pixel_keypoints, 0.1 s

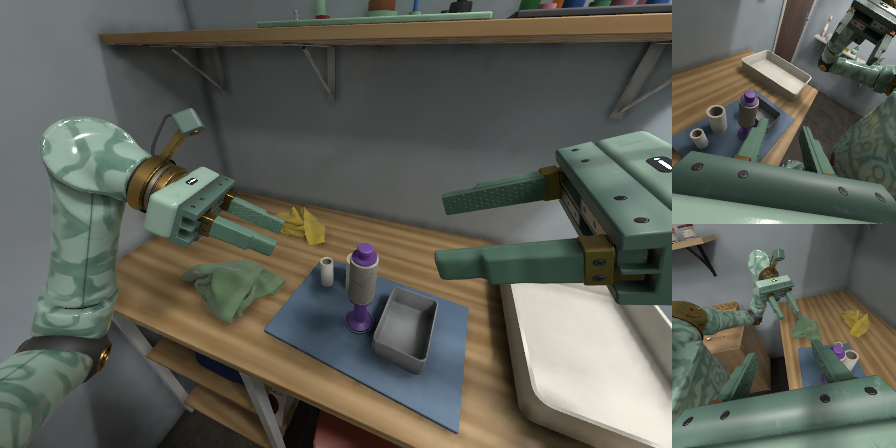R 98 3 201, -83 15 54, 38 -57 73, 74. L -87 13 327, 88 41 23, 1 47 -88, 44. Base. Camera 510, 0 -83 -56

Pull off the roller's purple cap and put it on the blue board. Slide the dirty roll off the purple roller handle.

R759490779584562785602485702 L381444530463527589463492571 B500500500
